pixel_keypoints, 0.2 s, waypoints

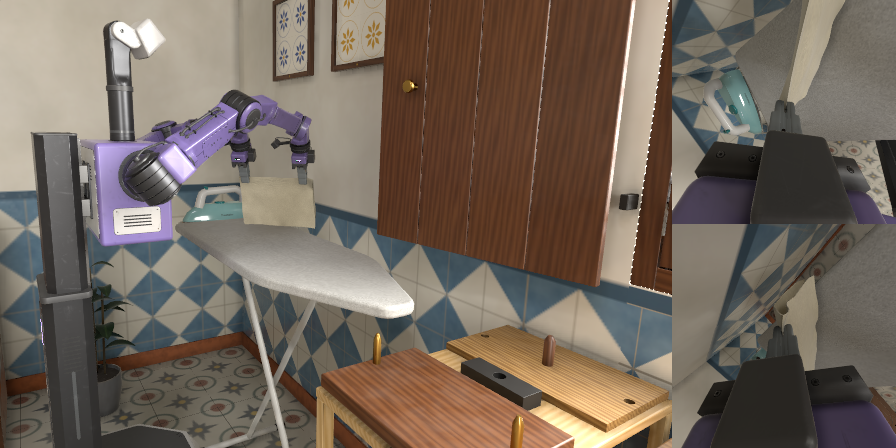R -115 -153 1708, 3 78 63, -10 63 -77, 2. L -318 -160 1726, 2 78 62, -10 62 -78, 3. Base. Camera 476, 2 -98 -19

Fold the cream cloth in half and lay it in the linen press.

R464388500467431498466435502 L405386500409433502410429498 B500500500
